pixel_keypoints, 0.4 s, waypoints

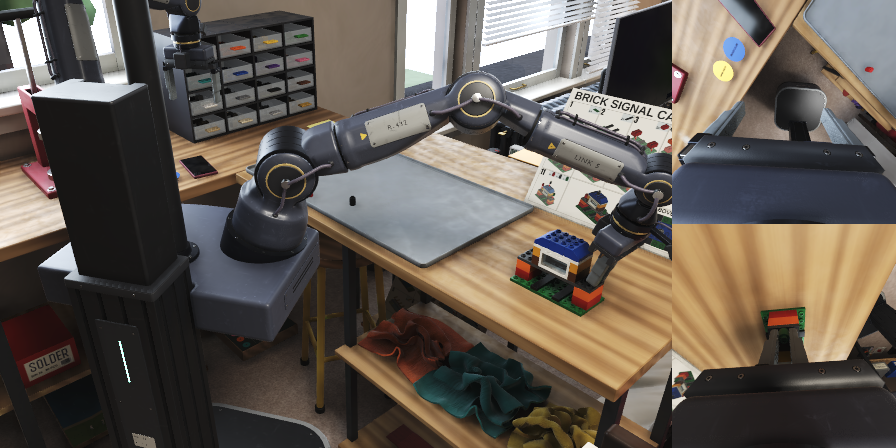R 479 95 1111, -15 74 65, -78 31 -54, 14. L -348 -315 1496, 2 88 48, 96 12 -27, 110. Base. Camera 700, -3 -88 -48

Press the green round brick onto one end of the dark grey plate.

R786498503762571496756576503 L352234500382311500336306500 B500500500
